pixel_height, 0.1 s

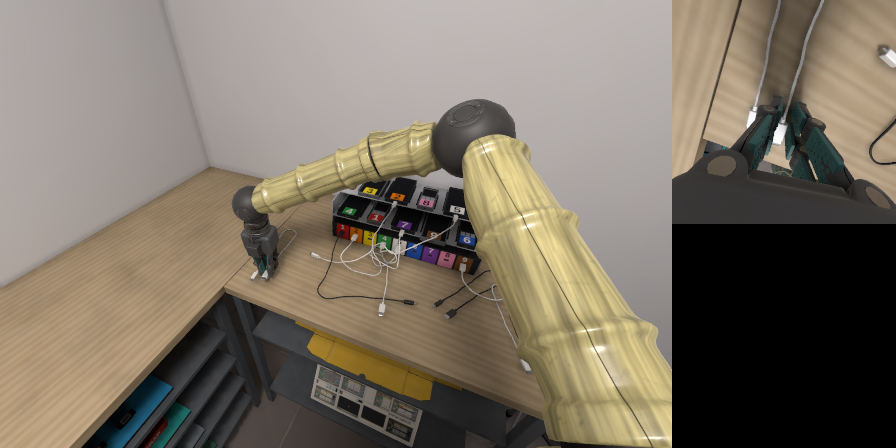R -196 612 591, 2 100 8, 97 0 -26, 15. Base. Head 1 38. Camera 648, 0 61 79, 100 0 0

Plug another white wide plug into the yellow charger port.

R273253084501514500485 B500500500
